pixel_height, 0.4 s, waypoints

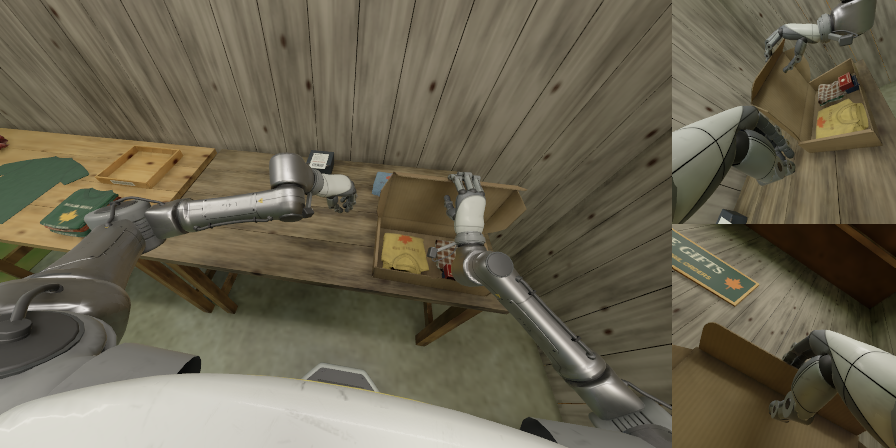R 324 437 471, 5 27 96, 5 -96 27, 47, tips 13 19 134, 25 82 135, 6 81 136, -11 84 131. L 22 501 456, 11 97 20, -92 18 -36, 3, tips 17 -41 134, 24 -60 135, 7 -60 135, -11 -60 131. Base. Head 9 52. Camera 735, 0 79 62, 100 0 0

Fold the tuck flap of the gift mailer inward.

R450190300495500501501t500500500i500500500m500502499r500500500 L342207234500500500501t500500500i500500500m500500500r500500500 B500500500 E498500
